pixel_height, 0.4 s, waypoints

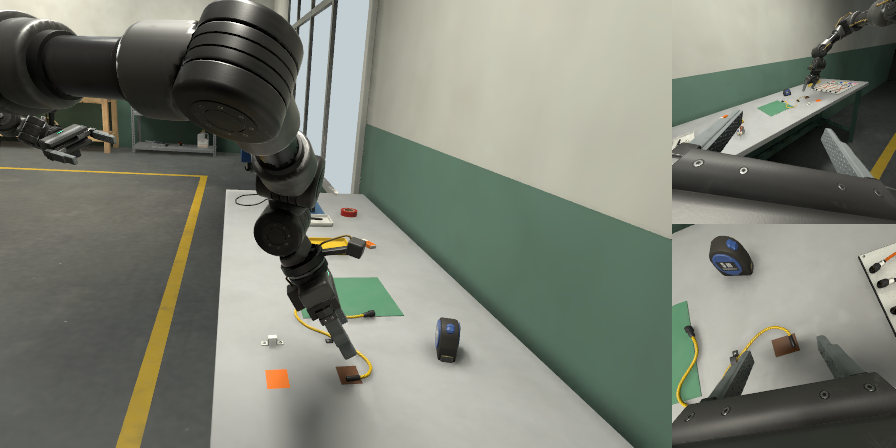R 46 386 667, 51 86 6, 12 1 -99, 88. L -595 213 1169, 90 7 -42, -42 35 -84, 110. Camera 468, 3 29 96, 100 -9 0

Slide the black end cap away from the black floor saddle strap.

R335319104500496492500 L092148255
